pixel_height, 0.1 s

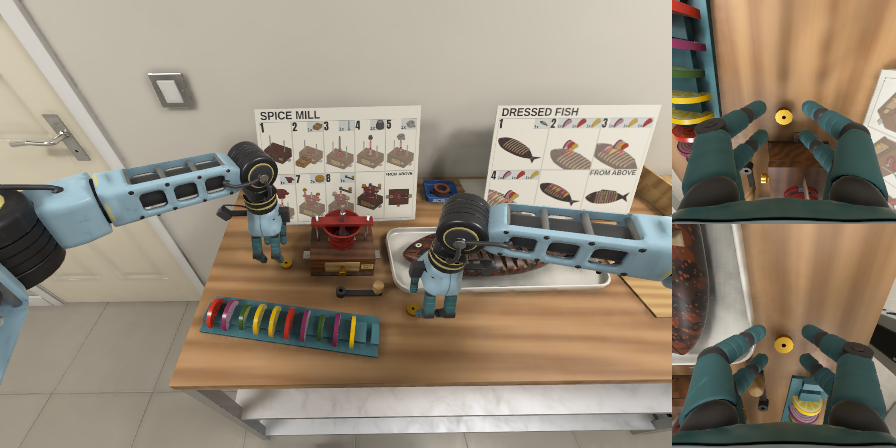R 182 500 269, 0 100 0, 2 0 -100, 36, tips 19 -26 131, 19 26 131, -19 26 131, -19 -27 132. L -142 484 388, 0 100 0, -1 0 100, 36, tips 19 26 131, 19 -26 131, -19 -26 131, -19 26 131. Base. Head 0 46. Camera 553, 0 72 69, 100 0 0

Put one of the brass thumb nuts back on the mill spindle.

R425299053500500500499m500500500r500500500 L274252053501500500499i500500500m500500500r500500500 B500500500
